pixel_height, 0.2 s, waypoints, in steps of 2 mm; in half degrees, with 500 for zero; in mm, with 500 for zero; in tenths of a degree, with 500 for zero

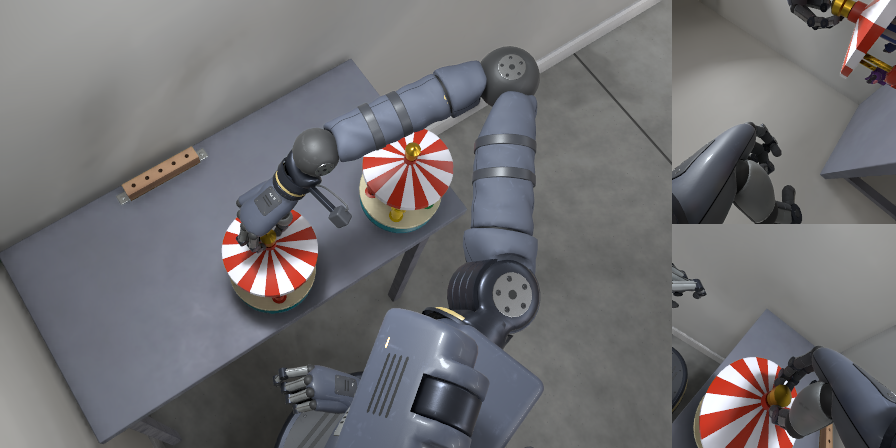R -69 1194 423, 0 100 0, -84 0 -54, 21, tips 15 28 124, 24 64 125, 6 64 125, -10 40 61, -21 40 55. L -35 1285 171, -79 60 -15, 62 75 -24, 25, tips 16 -19 107, 17 -75 107, 6 -43 74, -10 -40 66, -21 -39 59. Base. Camera 2216, 4 94 35, 100 -4 0

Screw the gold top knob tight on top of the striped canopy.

R267236511500536500485t502521493i498488496m500489496r500501497l500501498 L284391465500500500499t500499500i500500500m500500499r500500500l500500500 B500500500
